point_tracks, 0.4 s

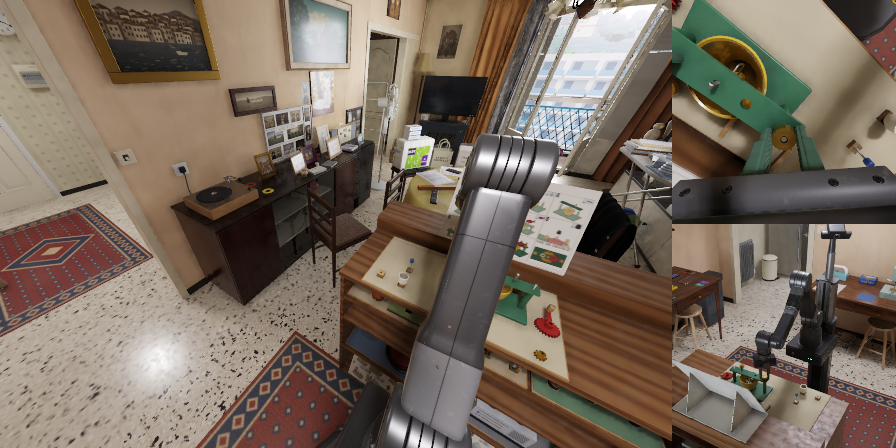R 453 127 781, 0 82 57, -98 10 -15, 27. Base. Camera 687, 0 -82 -57
0: (480.3, 232.0, 0.712)
1: (473.7, 259.1, 0.784)
2: (461.5, 260.9, 0.777)
base: (0.000, 0.000, 0.000)

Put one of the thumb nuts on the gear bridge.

0: (479.9, 232.6, 0.714)
1: (473.4, 261.7, 0.778)
2: (461.1, 259.4, 0.787)
